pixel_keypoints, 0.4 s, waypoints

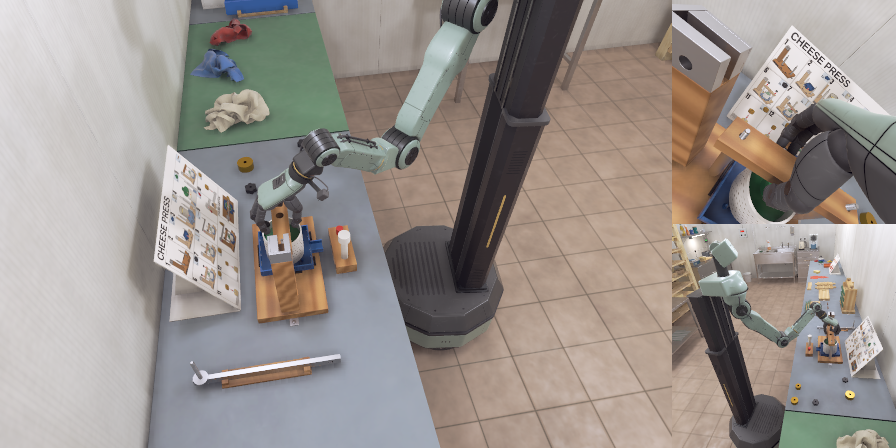R -148 0 1245, 2 64 77, -99 12 -8, 55, tips 20 19 149, 31 93 150, 8 93 150, -13 50 72. Base. Camera 1969, -3 -66 -75

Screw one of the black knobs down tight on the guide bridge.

R438449498457494497431498498t500500500i500501500m500501500r500499506
